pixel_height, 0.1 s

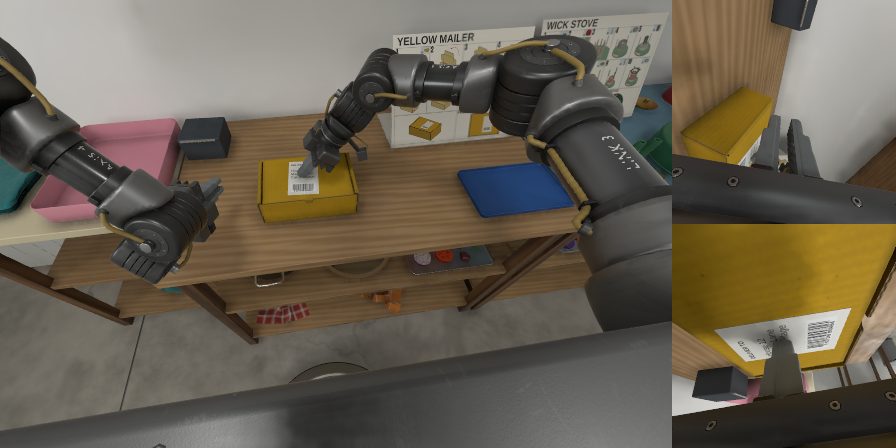R -83 476 494, -58 81 -3, 13 6 -99, 0. L -260 428 399, 14 28 95, -2 -96 29, 10. Base. Head -8 55. Camera 568, 0 82 57, 100 0 0

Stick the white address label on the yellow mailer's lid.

R302169102499500499501 L215185139500500500500 B500500500
